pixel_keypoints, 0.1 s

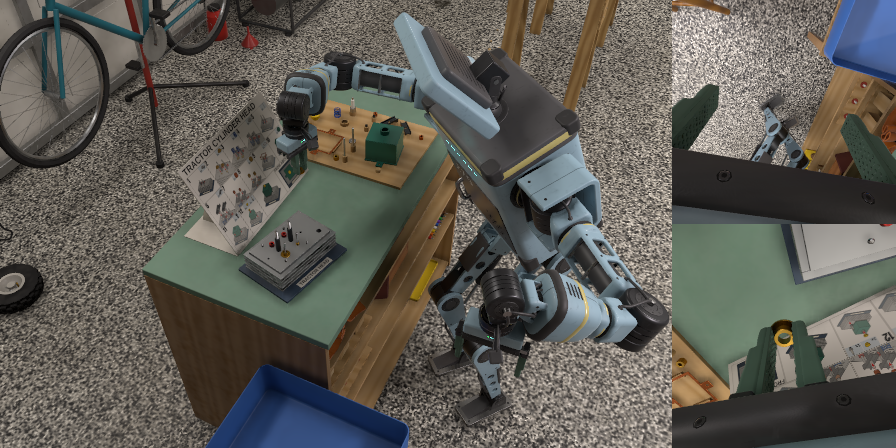R -101 -158 1859, 4 71 71, -68 53 -50, 16. L 305 273 1333, 4 71 70, -91 -26 32, 110. Base. Camera 1399, -4 -71 -70

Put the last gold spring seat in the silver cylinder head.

R458378476465426476458433478 L658647500619685500682717500 B500500500
